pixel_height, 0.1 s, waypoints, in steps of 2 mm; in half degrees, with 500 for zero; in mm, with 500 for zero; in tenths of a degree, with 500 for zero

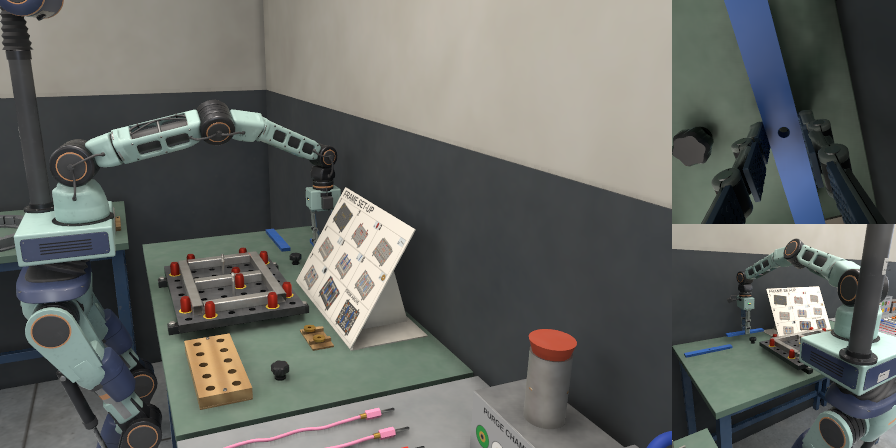R -41 603 1757, 0 100 0, 95 0 32, 30. Base. Camera 1454, 0 29 96, 100 1 0

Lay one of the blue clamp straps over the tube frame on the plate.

R313233445500516500470 B501501500
